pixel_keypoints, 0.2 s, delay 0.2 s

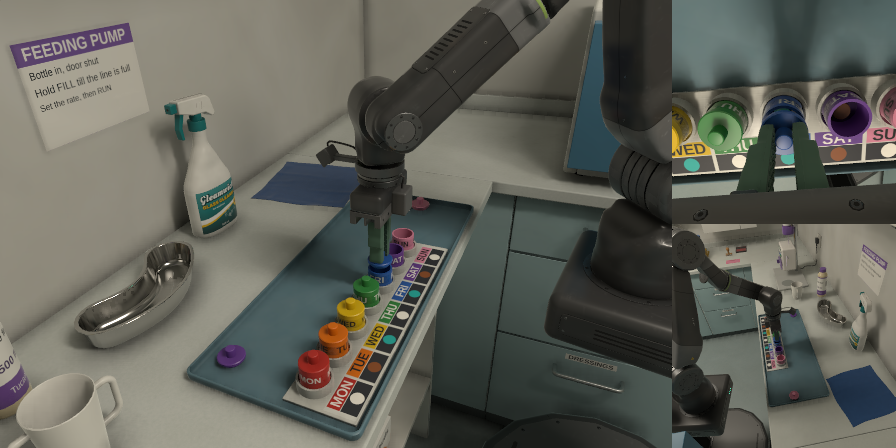R 67 42 770, 4 87 49, 44 -46 78, 13. Camera 1371, -5 -87 -49

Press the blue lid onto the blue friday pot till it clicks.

R542439504539551506546538501
